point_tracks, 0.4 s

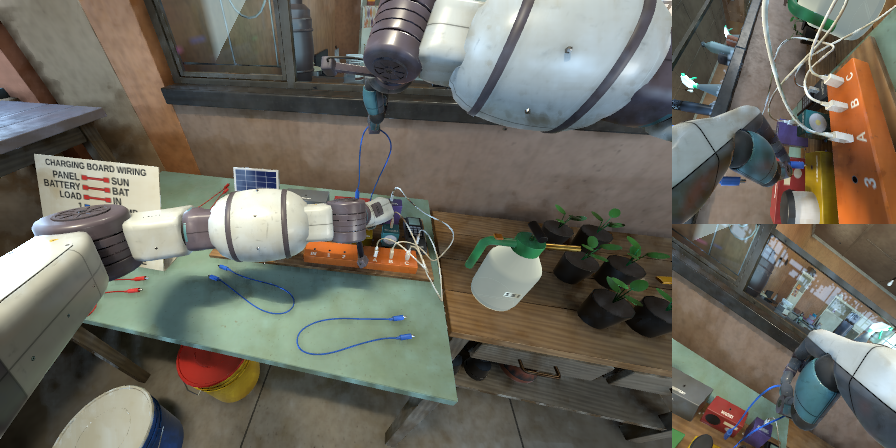R 88 -229 572, 4 52 85, 13 -85 52, 0, tips 24 48 134, 28 64 136, 9 55 80. L 91 -16 744, -19 10 98, -88 43 -21, 0, tips 21 -48 154, 24 -69 155, 9 -55 79. Base. Camera 585, 0 -75 -66
0: (378.3, 71.0, 0.470)
1: (372.6, 127.8, 0.567)
2: (373.0, 122.3, 0.577)
3: (0.024, 0.048, 0.134)
4: (0.028, 0.064, 0.136)
5: (0.009, 0.055, 0.080)
10: (379.3, 212.0, 0.626)
11: (362.2, 219.3, 0.742)
12: (367.8, 216.4, 0.746)
13: (0.021, -0.048, 0.154)
14: (0.024, -0.069, 0.155)
15: (0.009, -0.055, 0.079)
base: (0.000, 0.000, 0.000)

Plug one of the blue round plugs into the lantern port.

0: (378.3, 70.9, 0.470)
1: (372.6, 127.7, 0.567)
2: (373.0, 122.2, 0.577)
3: (0.025, 0.053, 0.131)
4: (0.029, 0.061, 0.134)
10: (379.2, 212.9, 0.627)
11: (361.8, 220.0, 0.742)
12: (367.4, 217.2, 0.746)
13: (0.022, -0.060, 0.150)
14: (0.026, -0.058, 0.151)
15: (0.009, -0.056, 0.079)
